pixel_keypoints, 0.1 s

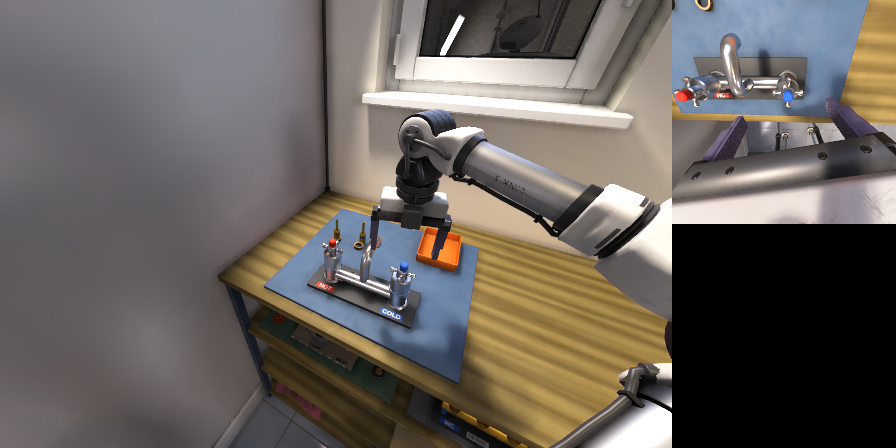R 137 47 510, 0 82 58, 97 14 -20, 110. Base. Camera 526, 0 -82 -58

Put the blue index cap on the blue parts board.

R578457506545528502591541508 B500500500
